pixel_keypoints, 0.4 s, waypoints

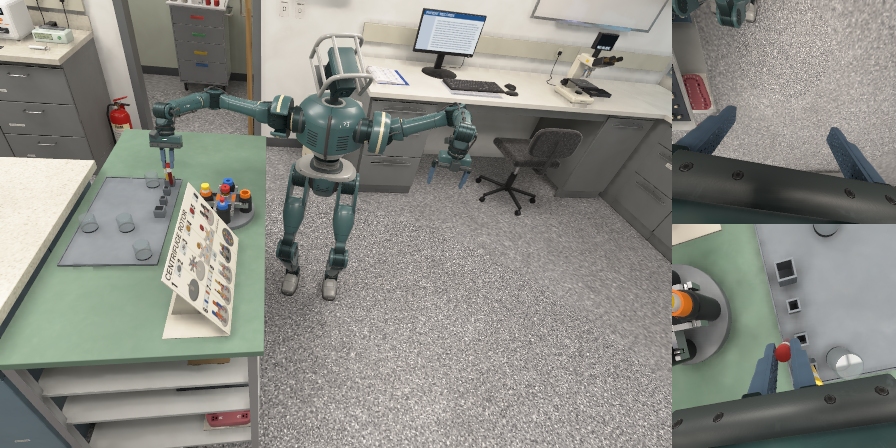R -667 -233 1483, -9 93 37, -98 -2 -17, 16. L 412 -156 1408, -13 75 65, 99 16 1, 110. Base. Camera 1034, 13 -75 -65

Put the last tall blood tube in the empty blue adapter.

R363357483372402489368404486 L618396500 B500500500
